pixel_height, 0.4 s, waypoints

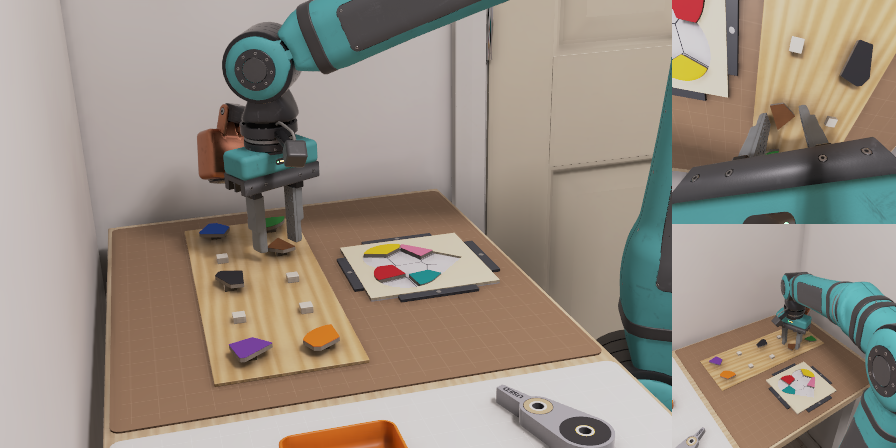R -95 428 1067, 0 100 0, -79 0 -61, 42. Camera 457, -2 36 93, 100 5 0

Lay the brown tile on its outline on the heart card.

R277236029500500500484
